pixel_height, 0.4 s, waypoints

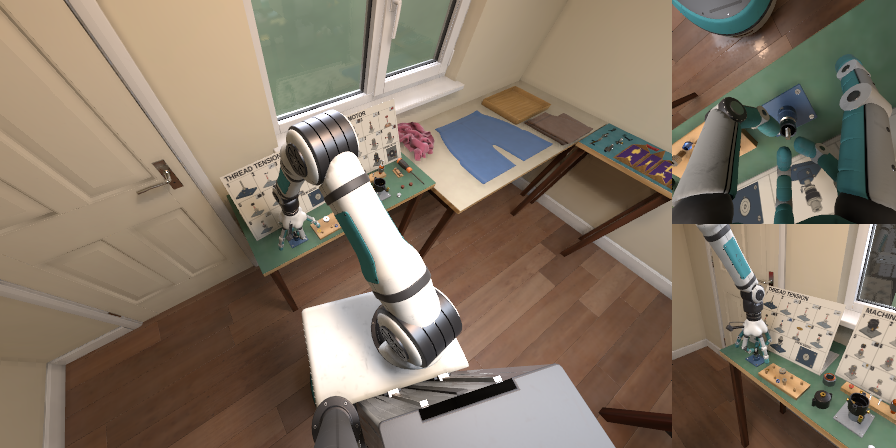R -163 845 516, 0 100 0, -59 0 80, 25, tips 0 -21 132, 89 -29 145, 12 16 132, -12 17 132, -89 -29 145. Camera 906, 0 84 55, 100 0 0

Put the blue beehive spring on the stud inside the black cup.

R315224073500570500502t500500500i520493487m501501500r500500500l479493486
